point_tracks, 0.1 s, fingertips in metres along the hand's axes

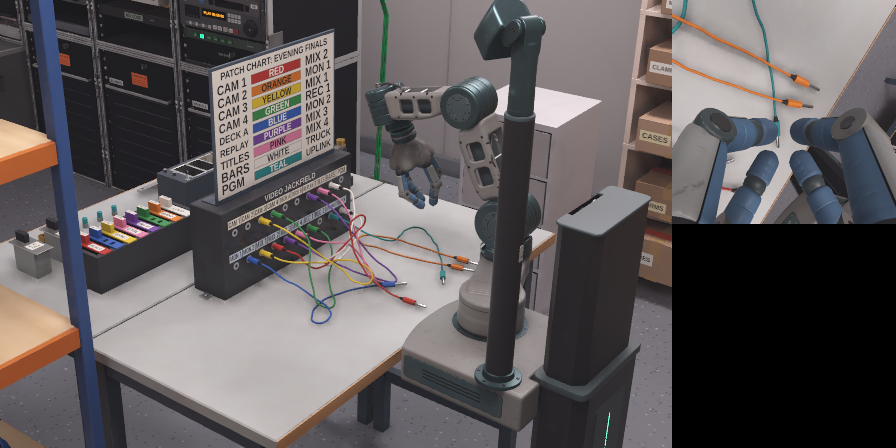R 217 -63 2436, 34 86 37, 59 11 -80, 22, tips 0 -21 157, 21 0 157, 0 21 158, -20 0 158. Base. Camera 2016, 0 -90 -43
0: (409.3, 152.6, 2.392)
1: (419.5, 196.1, 2.453)
2: (431.0, 197.8, 2.420)
3 thumb: (0.000, -0.021, 0.157)
4 index: (0.021, 0.000, 0.157)
5 middle: (0.000, 0.021, 0.158)
6 ring: (-0.020, 0.000, 0.158)
base: (0.000, 0.000, 0.000)

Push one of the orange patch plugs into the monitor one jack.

0: (423.9, 156.5, 2.413)
1: (432.3, 200.9, 2.471)
2: (441.0, 204.0, 2.433)
3 thumb: (0.000, -0.021, 0.158)
4 index: (0.020, 0.000, 0.158)
6 ring: (-0.021, 0.000, 0.158)
